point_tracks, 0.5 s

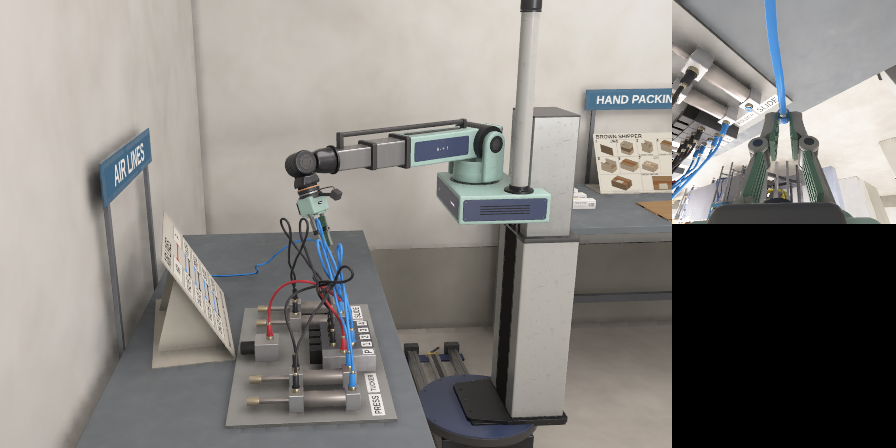R -32 50 1945, 29 95 7, 58 -23 78, 11. Base. Camera 1591, -1 -96 -28
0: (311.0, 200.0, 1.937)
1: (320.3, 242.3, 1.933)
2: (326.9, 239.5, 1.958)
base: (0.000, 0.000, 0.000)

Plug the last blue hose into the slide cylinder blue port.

0: (334.3, 201.1, 1.892)
1: (334.0, 244.0, 1.916)
2: (336.6, 241.9, 1.934)
